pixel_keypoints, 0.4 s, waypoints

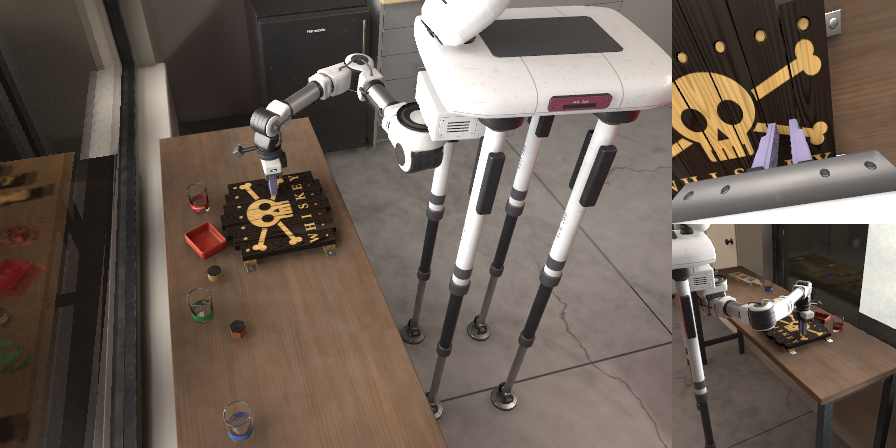R -183 -105 1612, 1 73 69, -26 -66 70, 16. Base. Camera 1073, 0 -73 -69

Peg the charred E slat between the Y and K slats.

R435372476441437468437412486 B500500500
